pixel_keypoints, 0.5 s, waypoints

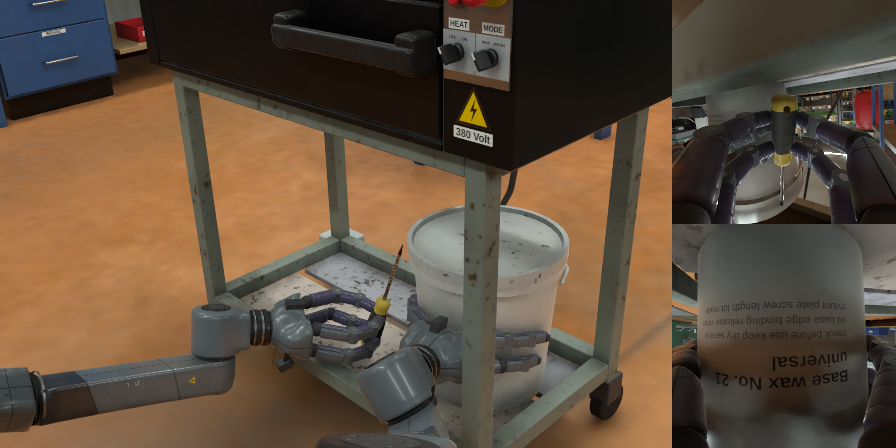R 224 169 1248, 56 -17 81, -83 -20 53, 151, tips 22 -104 168, 22 102 168, -22 108 165, -22 -114 161. L 58 172 1324, 95 1 30, -25 -53 81, 26, tips 22 22 175, 22 -23 175, -22 -20 175, -22 18 175. Camera 931, -6 -90 -44

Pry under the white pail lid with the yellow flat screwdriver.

R603692502685680503588638502t500510505i500488505m500489506r500509506 L472645492537635488542651497t500475488i501537481m500532485r500468484
